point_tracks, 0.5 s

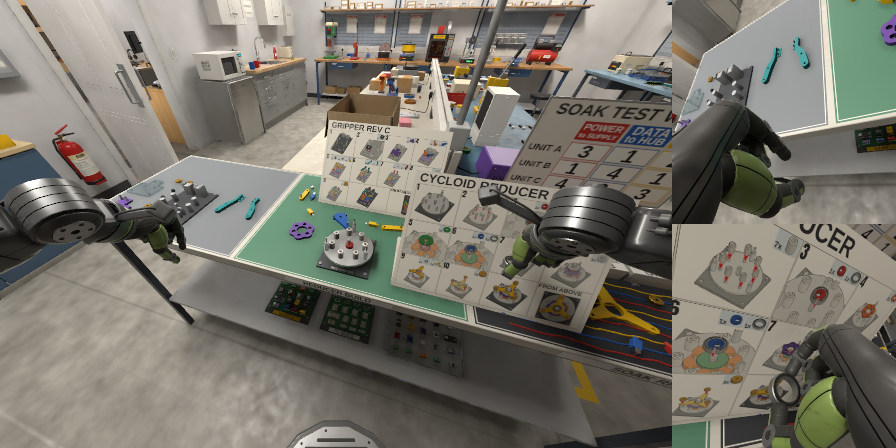R 354 85 452, 0 74 67, 74 -45 50, 17, tips 17 25 106, 17 68 108, 6 44 65, -10 42 57, -21 41 53. L -345 59 489, 0 74 67, 13 66 -74, 12, tips 15 -28 125, 15 -66 126, 6 -44 74, -10 -40 66, -21 -39 59. Base. Head 0 41. Camera 1398, 0 -75 -66
0: (548.7, 220.9, 0.372)
1: (507.2, 270.3, 0.443)
2: (513.6, 260.5, 0.462)
3: (0.017, 0.025, 0.106)
4: (0.017, 0.068, 0.108)
5: (0.006, 0.044, 0.065)
6: (-0.010, 0.042, 0.057)
7: (-0.021, 0.041, 0.053)
10: (146.0, 206.4, 0.408)
11: (174.1, 255.6, 0.477)
12: (179.7, 244.8, 0.500)
13: (0.015, -0.028, 0.125)
14: (0.015, -0.066, 0.126)
15: (0.006, -0.044, 0.074)
16: (-0.010, -0.040, 0.066)
17: (-0.021, -0.039, 0.059)
base: (0.000, 0.000, 0.000)
head: (0.001, 0.721)

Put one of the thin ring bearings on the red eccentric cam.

0: (466.4, 212.5, 0.399)
1: (441.4, 258.6, 0.474)
2: (445.5, 252.9, 0.486)
3: (0.017, 0.027, 0.105)
4: (0.018, 0.063, 0.106)
5: (0.006, 0.045, 0.065)
10: (146.1, 206.4, 0.409)
11: (174.2, 255.6, 0.478)
12: (179.7, 244.8, 0.501)
14: (0.015, -0.065, 0.126)
15: (0.006, -0.044, 0.073)
head: (0.003, 0.720)
